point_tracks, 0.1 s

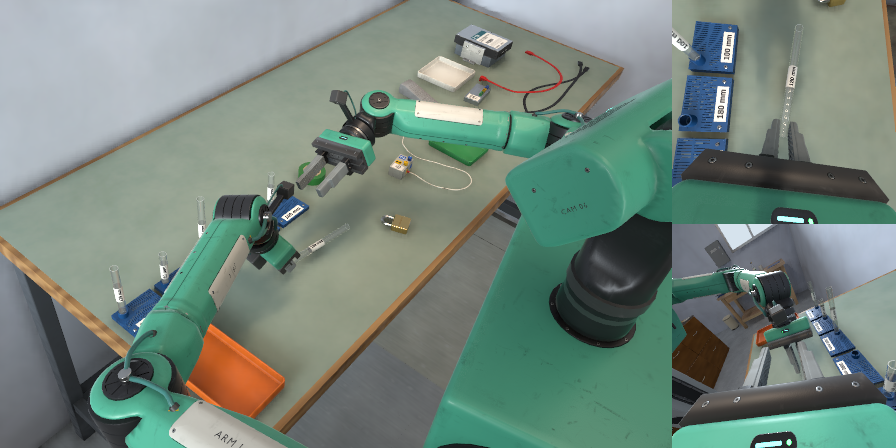R -42 -70 1138, -59 70 -40, -75 -30 59, 40. L -96 72 1187, 27 40 87, 70 54 -47, 13. Camera 900, 10 -72 -68
0: (350.2, 142.0, 1.186)
1: (323.9, 188.8, 1.120)
2: (299.9, 180.1, 1.155)
10: (261.0, 236.8, 1.082)
11: (290.4, 266.0, 1.179)
12: (278.9, 256.2, 1.194)

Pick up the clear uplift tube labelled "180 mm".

0: (350.7, 143.0, 1.189)
1: (324.6, 189.7, 1.123)
2: (300.6, 181.0, 1.159)
10: (259.3, 228.3, 1.058)
11: (288.1, 254.2, 1.160)
12: (280.8, 248.3, 1.169)
